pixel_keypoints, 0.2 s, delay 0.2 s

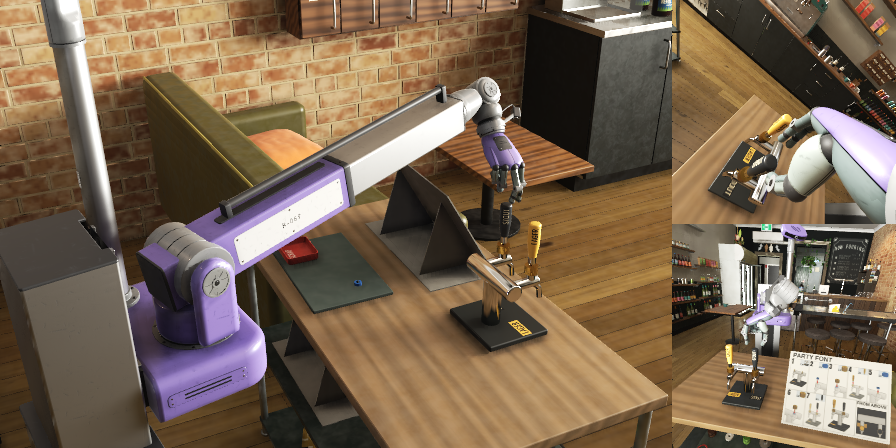R 393 -73 1821, 4 89 46, 36 41 -83, 47, tips 15 17 122, 23 78 123, 6 78 123, -8 32 78, -18 32 70. Base. Camera 1886, -4 -89 -46

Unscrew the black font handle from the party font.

R672400509660463510677481507t500500500i500501500m500500500r500499499l500501501
